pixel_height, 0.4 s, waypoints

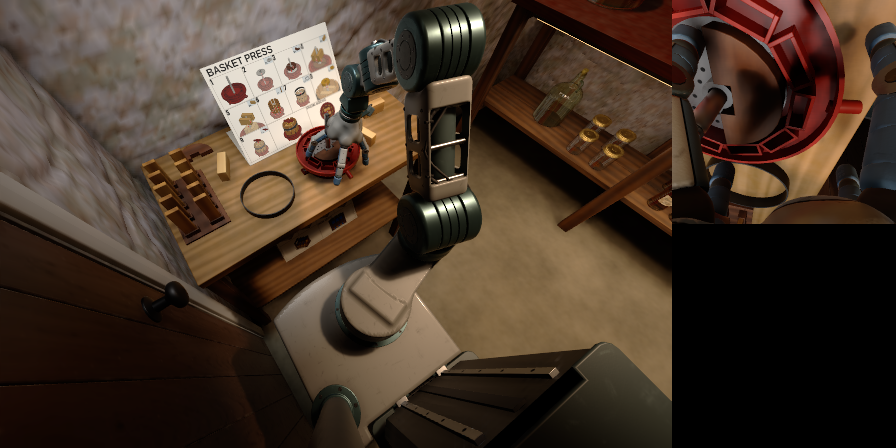R 4 667 595, -20 98 -1, 0 -1 -100, 160, tips 0 -92 158, 93 0 158, 0 93 157, -87 0 158. Base. Camera 739, 0 88 47, 100 0 0

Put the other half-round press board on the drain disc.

R337157072t500501500i500500500m500500500r501500500
